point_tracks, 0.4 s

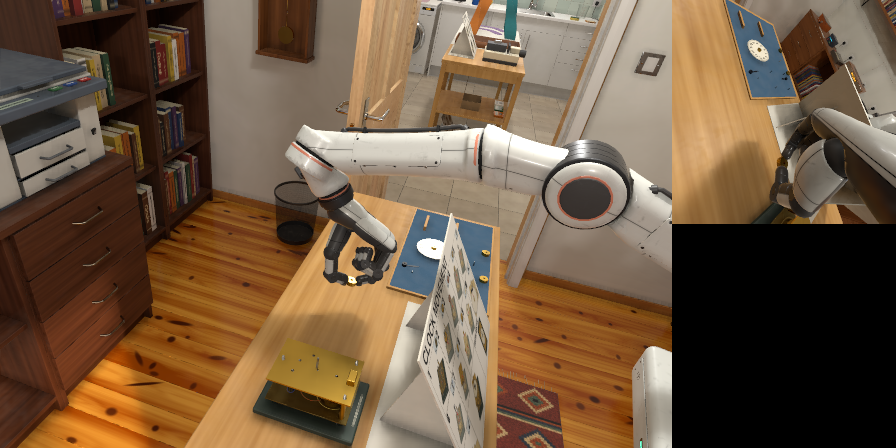R 33 126 926, -19 94 27, 92 8 37, 6, tips 25 46 154, 26 83 157, 9 64 89, -15 60 80, -31 59 73. Base. Camera 1537, 10 -84 -54
0: (363.4, 229.4, 0.894)
1: (345.2, 285.4, 0.922)
2: (357.1, 285.8, 0.931)
3: (0.025, 0.046, 0.154)
4: (0.026, 0.083, 0.157)
5: (0.009, 0.064, 0.089)
6: (-0.015, 0.060, 0.080)
7: (-0.031, 0.059, 0.073)
base: (0.000, 0.000, 0.000)

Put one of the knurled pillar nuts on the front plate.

0: (363.5, 262.5, 0.808)
1: (350.3, 323.1, 0.841)
2: (360.8, 322.9, 0.846)
3: (0.026, 0.050, 0.153)
4: (0.026, 0.078, 0.155)
6: (-0.015, 0.061, 0.079)
7: (-0.030, 0.059, 0.072)
